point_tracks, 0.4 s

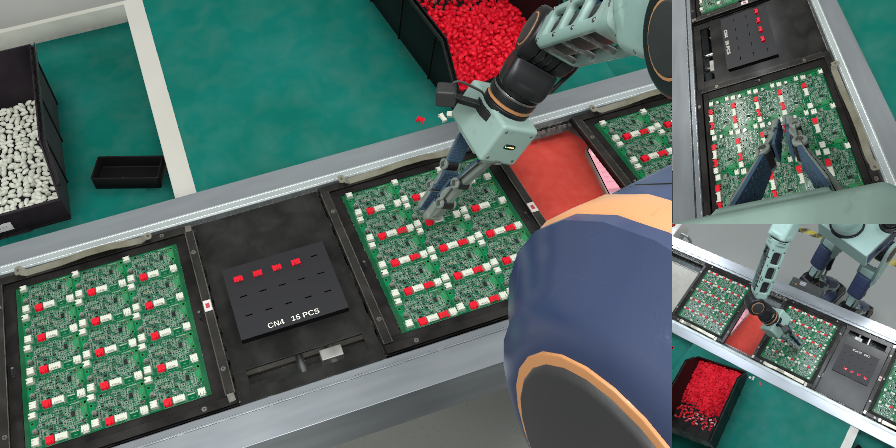R 140 -29 1058, -42 67 61, -30 -74 61, 8. Base. Camera 898, -6 -62 -78
0: (478.9, 140.0, 0.985)
1: (437.2, 209.6, 1.049)
2: (429.7, 195.4, 1.066)
base: (0.000, 0.000, 0.000)

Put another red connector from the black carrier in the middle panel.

0: (496.6, 141.7, 1.001)
1: (453.7, 209.7, 1.065)
2: (446.5, 196.6, 1.081)
